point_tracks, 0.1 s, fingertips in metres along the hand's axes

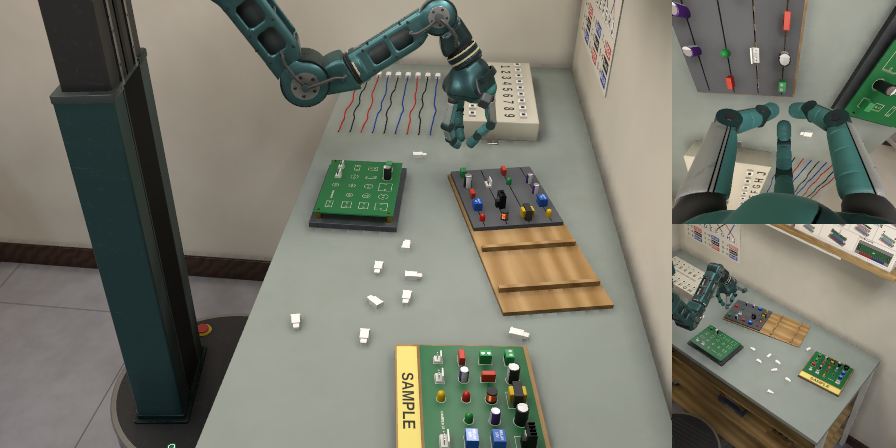R 246 -165 1375, -1 83 56, -93 -21 31, 15, tips 0 -16 152, 14 8 152, -14 8 153. Base. Camera 715, -4 -84 -55
0: (468.9, 79.6, 1.308)
1: (470.8, 139.6, 1.370)
2: (453.1, 136.4, 1.381)
3 thumb: (0.000, -0.016, 0.152)
4 index: (0.014, 0.008, 0.152)
5 middle: (-0.014, 0.008, 0.153)
base: (0.000, 0.000, 0.000)

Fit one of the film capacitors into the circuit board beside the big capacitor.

0: (492.4, 82.9, 1.309)
1: (495.0, 142.7, 1.370)
2: (477.0, 139.6, 1.382)
